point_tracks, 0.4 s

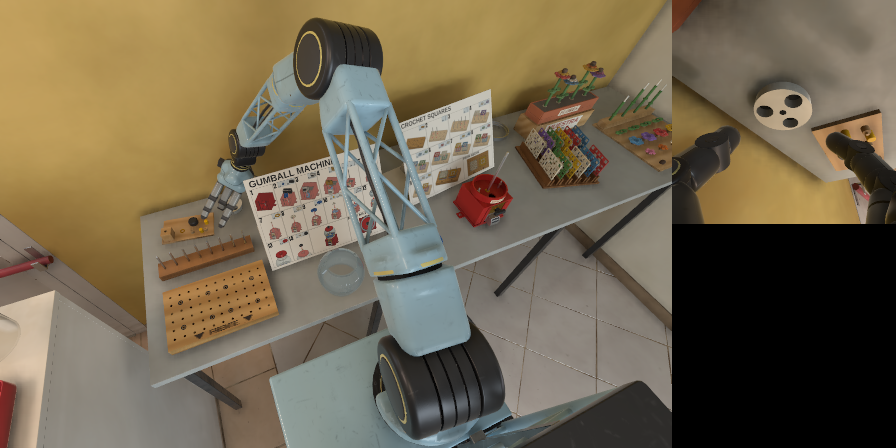R -366 -103 1141, -42 45 79, -28 76 -59, 88, tips 0 -57 176, 30 125 157, 0 54 178, -30 125 157. Base. Camera 920, 0 -60 -80
0: (235.9, 173.8, 1.047)
1: (236.8, 182.8, 1.173)
2: (222.2, 204.8, 1.110)
3: (0.000, -0.057, 0.176)
4: (0.030, 0.125, 0.157)
5: (0.000, 0.054, 0.178)
6: (-0.030, 0.125, 0.157)
base: (0.000, 0.000, 0.000)

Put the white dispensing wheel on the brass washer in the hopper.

0: (236.4, 180.2, 1.072)
1: (237.2, 188.3, 1.198)
2: (222.9, 210.1, 1.135)
4: (0.030, 0.126, 0.157)
5: (0.000, 0.055, 0.178)
6: (-0.030, 0.125, 0.156)
